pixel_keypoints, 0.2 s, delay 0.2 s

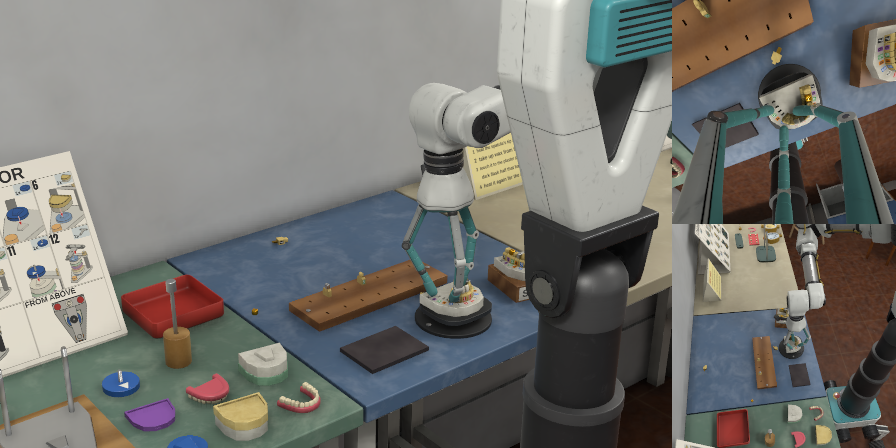R 177 103 1700, 8 92 39, 96 4 -29, 32, tips 0 -24 201, 19 11 199, -17 10 200. Base. Camera 869, -1 -91 -42

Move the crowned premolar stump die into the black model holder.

R597464496586566499613573494t500504499i498499500m499500500 B500500500
